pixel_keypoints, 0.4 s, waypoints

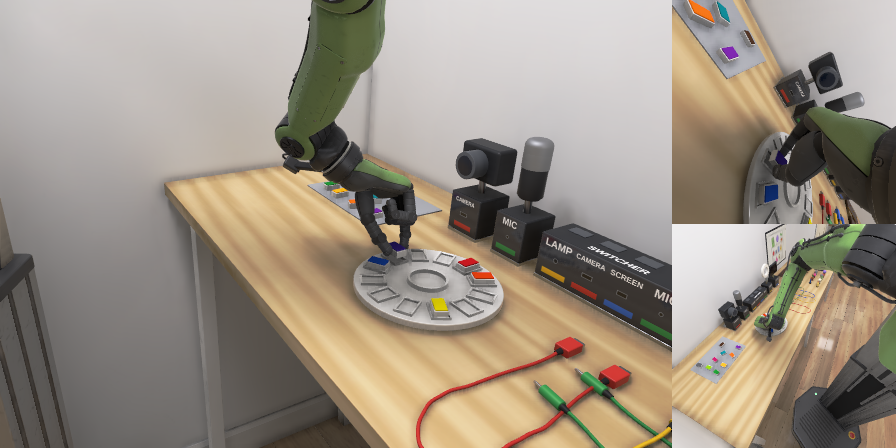R 91 30 818, 27 96 3, 85 -25 45, 7, tips 15 31 124, 16 61 125, 7 45 64, -10 43 58. Base. Camera 1245, 3 -91 -41

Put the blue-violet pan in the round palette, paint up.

R539423506552539507562534503t500505499i501495499m500500500r500500500 B500500500
